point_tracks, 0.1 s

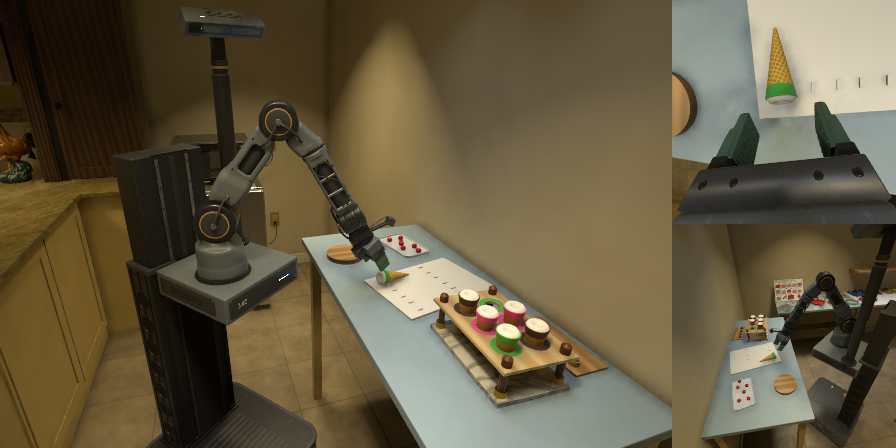R 126 114 1221, 43 69 58, 55 31 -77, 66. Base. Camera 1522, 1 -93 -37
0: (359.9, 233.6, 1.151)
1: (366.4, 254.2, 1.254)
2: (383.7, 264.6, 1.187)
base: (0.000, 0.000, 0.000)

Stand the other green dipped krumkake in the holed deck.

0: (357.9, 237.1, 1.164)
1: (366.3, 256.4, 1.267)
2: (382.6, 267.0, 1.199)
